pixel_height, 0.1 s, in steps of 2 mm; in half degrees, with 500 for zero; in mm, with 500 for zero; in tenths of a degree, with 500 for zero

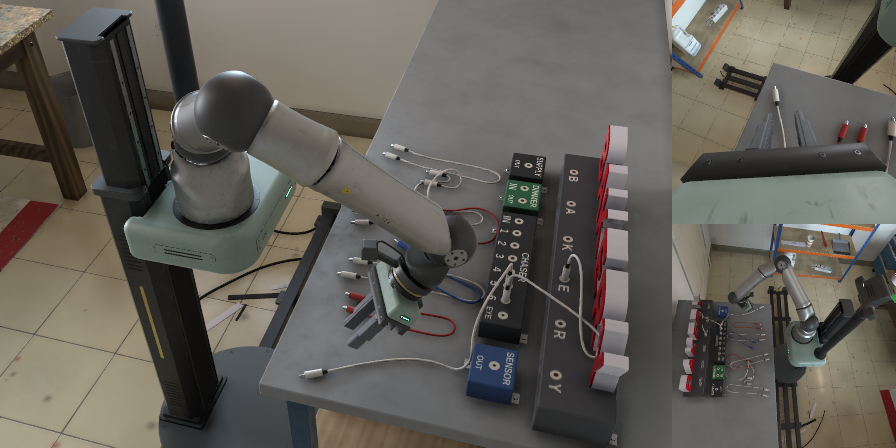R -3 865 752, -64 77 -7, -12 0 99, 30. Base. Camera 1764, -2 65 76, 100 4 0

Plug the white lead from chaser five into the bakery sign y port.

R340344441498493508500 B500500500
